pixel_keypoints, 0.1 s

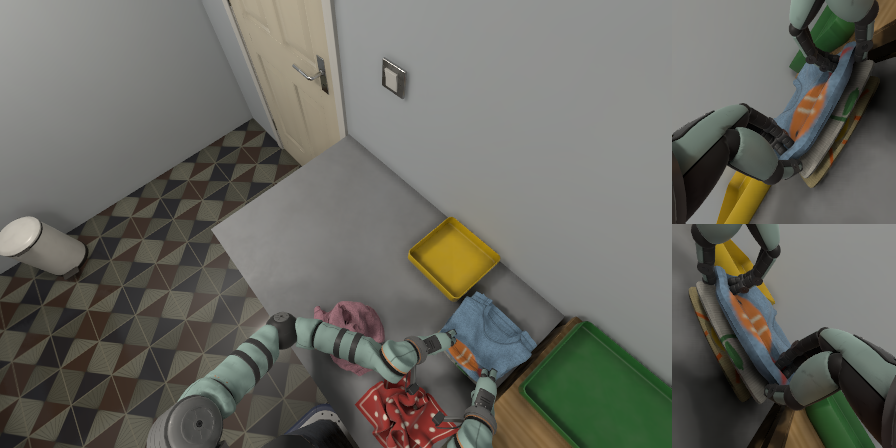R 371 395 802, 41 18 89, 40 -92 1, 17, tips 13 25 104, 18 54 105, 3 54 105. L 288 311 856, 41 19 89, -83 48 28, 15, tips 12 -26 104, 17 -54 105, 3 -54 105. Base. Camera 983, -11 -47 -88

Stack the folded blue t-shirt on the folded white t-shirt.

R647752500642747500649719501t500493500i500507500m500504500 L601681501597676503613666500t500510500i499493499m500496500 B500500500
